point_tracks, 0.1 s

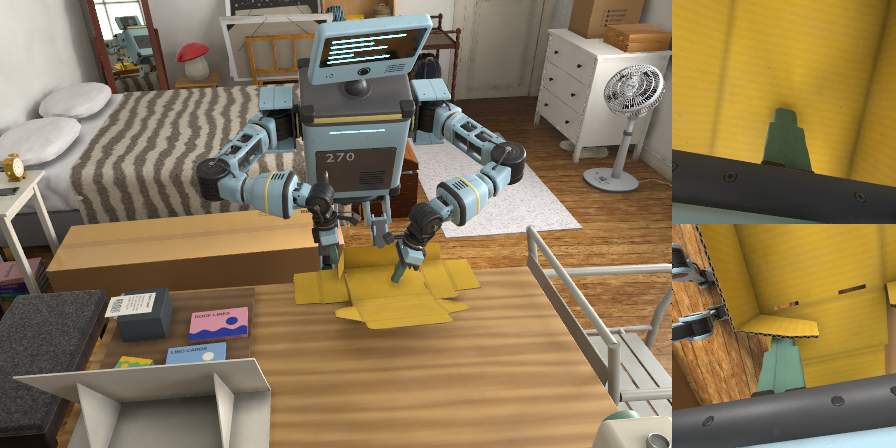R -2 102 1531, 19 82 55, 8 54 -84, 0. L 173 155 1519, -33 81 48, -7 -53 85, 0. Base. Camera 1767, -3 -84 -54
0: (325.9, 224.4, 1.465)
1: (334.0, 256.0, 1.539)
2: (334.5, 260.1, 1.523)
10: (411.5, 243.7, 1.462)
11: (394.2, 274.7, 1.528)
12: (395.4, 278.9, 1.511)
base: (0.000, 0.000, 0.000)

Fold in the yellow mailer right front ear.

0: (336.9, 222.5, 1.461)
1: (344.5, 254.3, 1.535)
2: (345.2, 258.4, 1.518)
10: (411.0, 246.3, 1.468)
11: (394.0, 276.7, 1.536)
12: (395.1, 281.0, 1.519)
